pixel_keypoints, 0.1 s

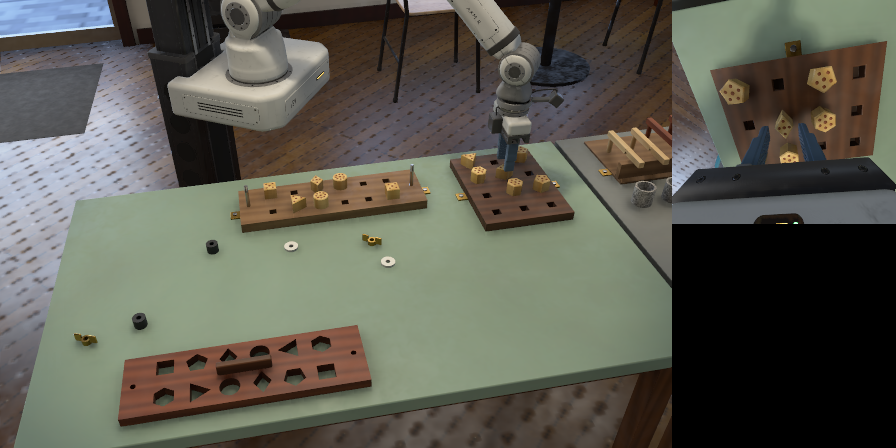R 372 -141 1444, 4 79 62, 10 61 -78, 40. Base. Camera 1642, -4 -79 -62

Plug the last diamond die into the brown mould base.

R673345511662406510671428510 B500500500
